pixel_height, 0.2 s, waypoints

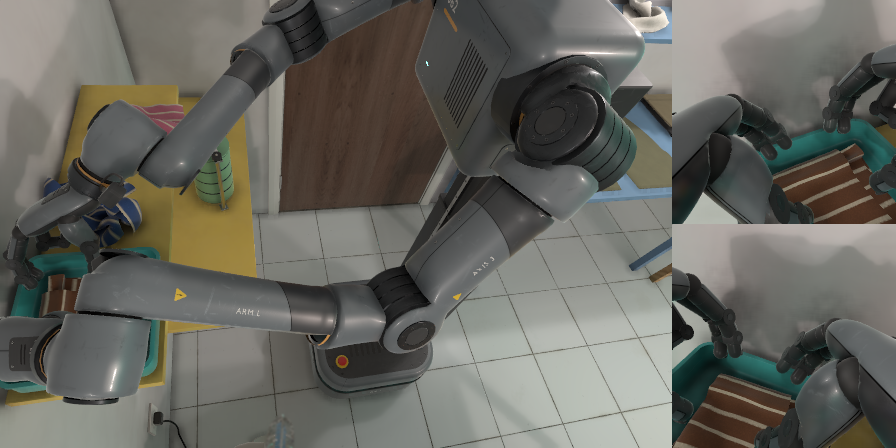R -307 563 265, 3 89 -45, -98 -5 -18, 58, tips 17 10 124, 27 84 124, 6 84 125, -13 40 67. L -289 561 188, -13 89 43, 98 6 19, 57, tips 17 -10 124, 27 -84 125, 6 -84 125, -13 -41 66. Base. Camera 1026, 11 82 56, 99 -14 0

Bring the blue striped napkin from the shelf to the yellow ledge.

R063267479500500502501t500500500i500500500m500500500r500500500 L054321482500500502501t500500500i500500500m500500500r500500500 B500500500
